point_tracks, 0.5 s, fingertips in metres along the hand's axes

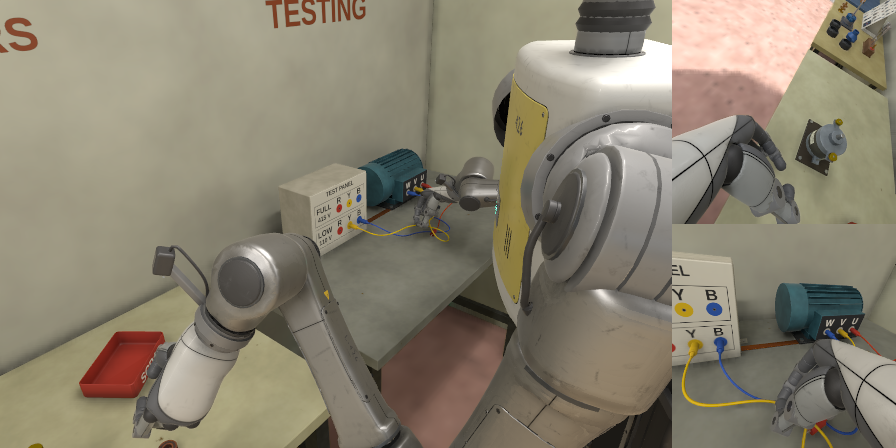R 234 1 1331, -41 85 32, -22 -43 88, 0, tips 19 45 123, 19 56 125, 7 48 68, -11 46 60. L -229 200 570, -61 29 74, 14 -88 46, 9, tips 17 -33 122, 18 -69 123, 7 -47 80, -11 -44 71. Base. Camera 649, -4 -89 -45
0: (437.2, 186.4, 1.293)
1: (418.2, 224.9, 1.322)
2: (415.6, 221.9, 1.340)
3 thumb: (0.019, 0.045, 0.123)
4 index: (0.019, 0.056, 0.125)
5 middle: (0.007, 0.048, 0.068)
6 ring: (-0.011, 0.046, 0.060)
10: (183.2, 382.9, 0.481)
11: (151.1, 374.4, 0.576)
12: (143.4, 399.3, 0.563)
13 thumb: (0.017, -0.033, 0.122)
14 index: (0.018, -0.069, 0.123)
15 middle: (0.007, -0.047, 0.080)
16 ring: (-0.011, -0.044, 0.071)
base: (0.000, 0.000, 0.000)

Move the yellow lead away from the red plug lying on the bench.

0: (412.9, 178.6, 1.348)
1: (394.4, 214.9, 1.383)
2: (393.0, 212.1, 1.401)
3 thumb: (0.021, 0.060, 0.116)
4 index: (0.022, 0.042, 0.117)
10: (182.9, 382.8, 0.481)
11: (151.0, 374.3, 0.577)
12: (143.3, 399.4, 0.563)
15 middle: (0.007, -0.048, 0.079)
